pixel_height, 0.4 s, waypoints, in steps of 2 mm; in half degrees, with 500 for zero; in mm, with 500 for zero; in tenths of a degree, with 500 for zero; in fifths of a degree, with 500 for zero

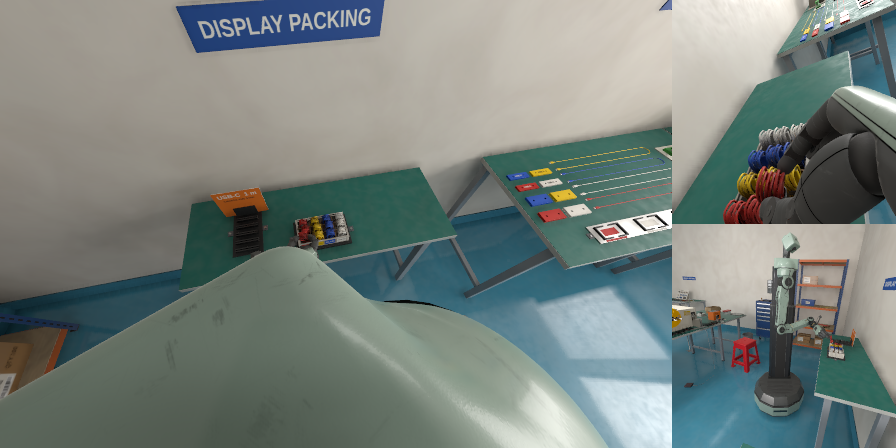R -115 695 362, -12 47 87, 99 2 13, 15, tips 20 33 148, 20 81 150, 8 54 76, -13 52 68. Base. Head 56 59. Camera 1597, 0 85 52, 100 0 0

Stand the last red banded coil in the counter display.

R302238451487500497486t501508498i501493498m500500500r500500500 B500500500 E500500
